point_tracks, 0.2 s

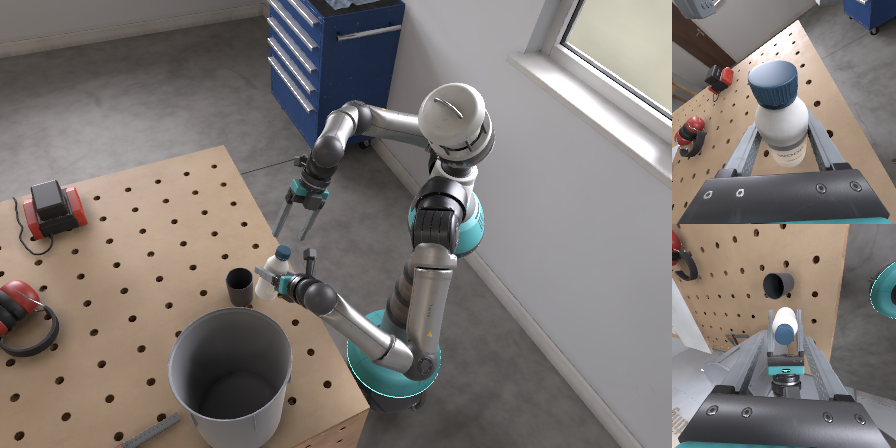R -111 22 1184, -41 79 46, 84 13 52, 58. L -166 117 1252, -58 -20 79, 80 7 60, 54. Camera 2094, 8 -65 -75
0: (307.9, 191.2, 1.128)
1: (273.8, 230.3, 1.163)
2: (302.9, 234.2, 1.204)
10: (293.7, 283.2, 1.157)
11: (281.8, 269.5, 1.274)
12: (256.1, 269.2, 1.230)

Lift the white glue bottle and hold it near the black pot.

0: (307.9, 191.2, 1.129)
1: (273.7, 230.2, 1.163)
2: (302.8, 234.1, 1.204)
10: (294.0, 283.3, 1.158)
11: (280.7, 269.6, 1.272)
12: (258.1, 269.3, 1.233)
